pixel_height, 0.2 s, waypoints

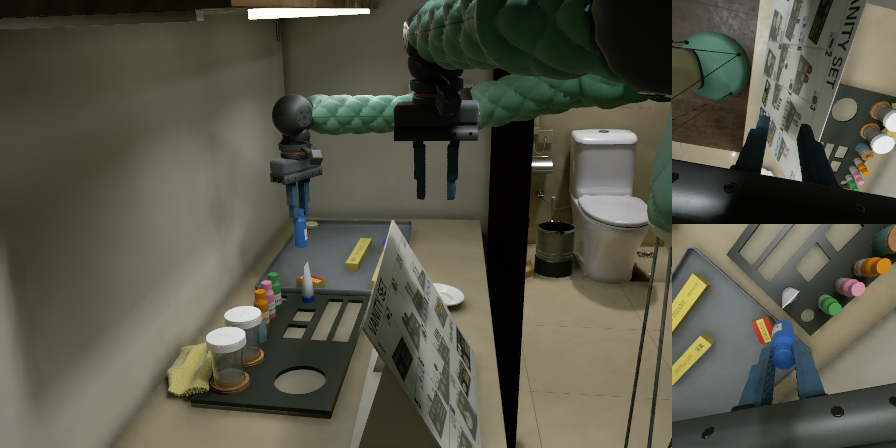R -97 406 1354, 0 100 0, -69 0 -72, 20. L 131 239 873, 1 100 0, -98 1 20, 30. Base. Camera 620, -1 31 95, 100 4 0

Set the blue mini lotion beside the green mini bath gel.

R295211212500518501493 L435189382500500501500 B500500500
